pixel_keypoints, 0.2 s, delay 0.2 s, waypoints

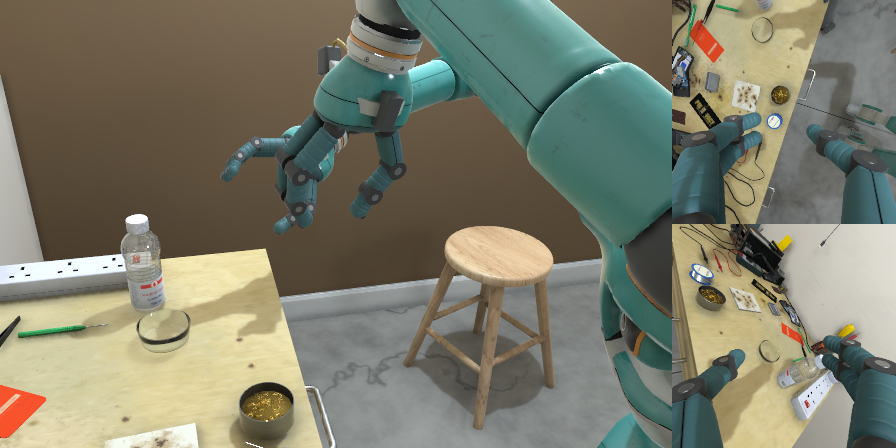R -109 -37 862, -59 61 -53, -65 -75 -13, 86, tips 0 -52 145, 12 51 147, -12 51 147. L -4 -19 594, -27 81 52, 86 -4 51, 49, tips 0 34 145, 12 -33 146, -12 -33 146. Camera 549, 2 -88 -47

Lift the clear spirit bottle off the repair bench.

R467437497415524476378435534t500499501i500500500m500500500 L507316521504484515434465541t500500500i500500500m500500500
